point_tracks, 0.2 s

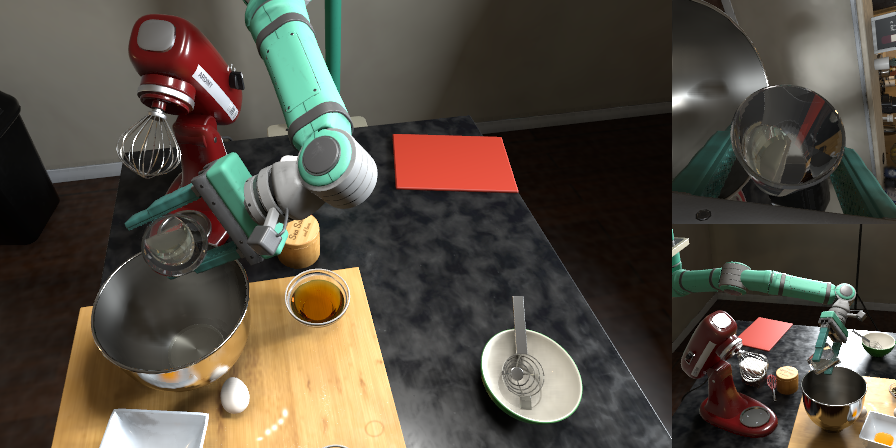R -237 29 614, -87 33 36, -46 -79 -41, 75. Camera 748, 1 -66 -75
0: (228.4, 214.5, 0.571)
1: (178.7, 271.3, 0.633)
2: (134.5, 216.5, 0.594)

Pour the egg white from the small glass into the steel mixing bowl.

0: (231.9, 218.2, 0.579)
1: (176.7, 263.7, 0.642)
2: (134.2, 224.3, 0.588)
